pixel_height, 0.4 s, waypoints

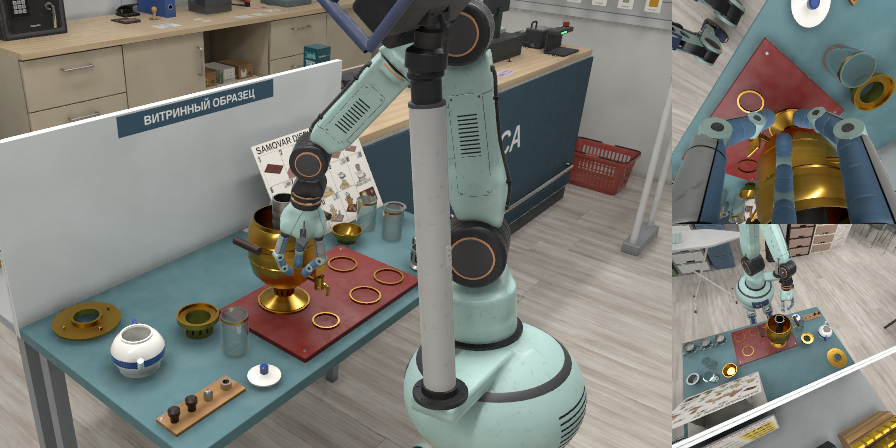R -54 697 1208, -9 99 9, -87 -12 48, 21, tips 0 -19 147, 16 10 147, -16 9 146. Base. Camera 879, 2 44 90, 100 -3 0

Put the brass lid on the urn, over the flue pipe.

R257285161498474495558t500470500i526515500m474516500
